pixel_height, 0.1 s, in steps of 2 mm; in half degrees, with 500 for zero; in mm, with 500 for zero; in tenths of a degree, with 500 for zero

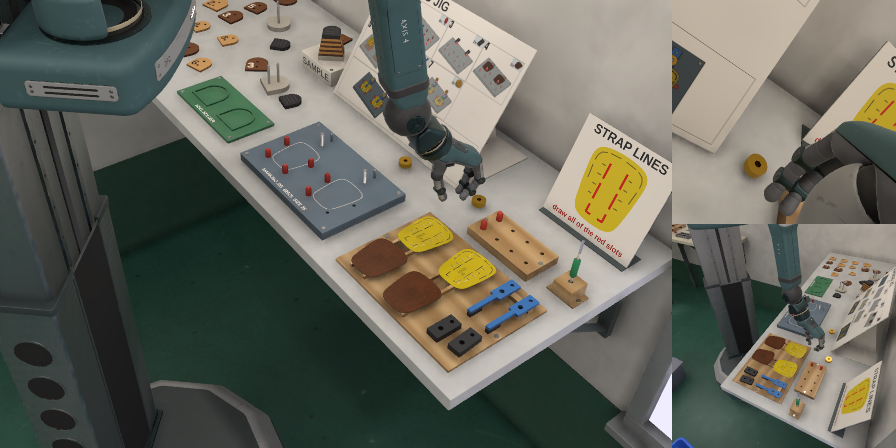R 227 934 1112, -1 100 0, 95 1 31, 21, tips 15 28 124, 24 64 125, 6 65 125. Base. Camera 1823, 1 67 74, 100 -2 0

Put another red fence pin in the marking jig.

R482195445500505499499t500500500i500500500m500500500 B500500500
